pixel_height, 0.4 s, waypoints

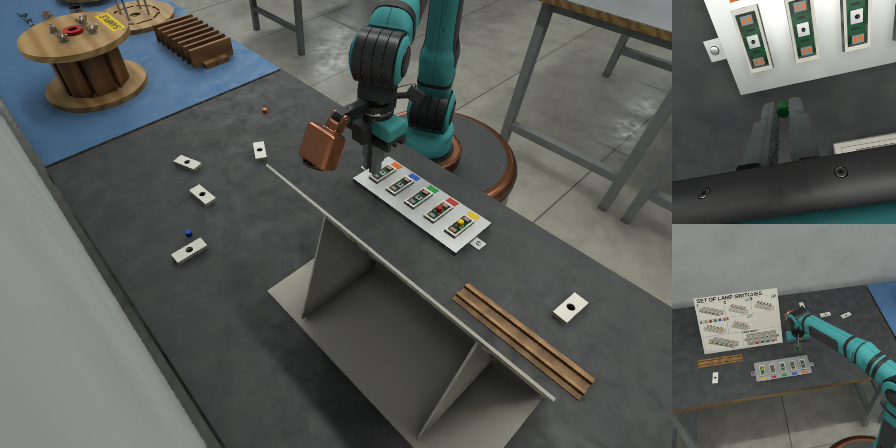R 64 554 665, -1 100 0, 66 0 -75, 11. Base. Camera 636, -1 74 67, 100 1 0

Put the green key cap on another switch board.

R417177066501500499497
